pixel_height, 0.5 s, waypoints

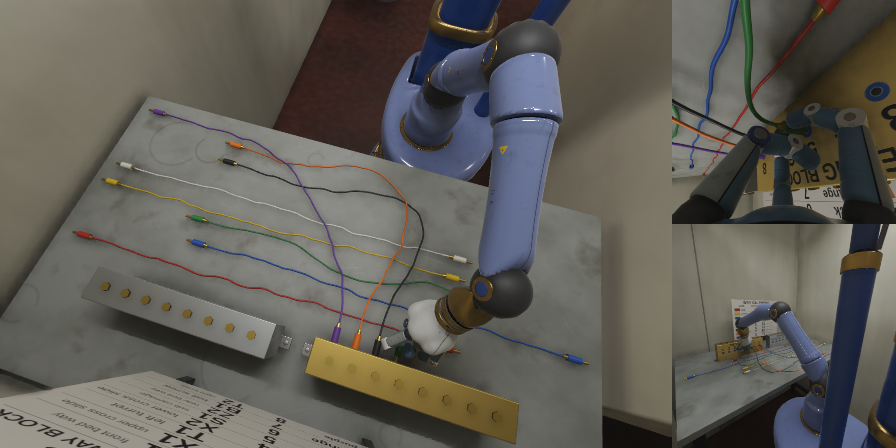R 130 629 -10, -38 88 -28, -16 -37 -92, 20, tips 0 28 102, 14 4 131, -11 3 131. Base. Camera 676, 2 94 35, 100 -2 0

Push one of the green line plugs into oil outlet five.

R396346048499499501485t500500500i493500497m507501497 B500500500
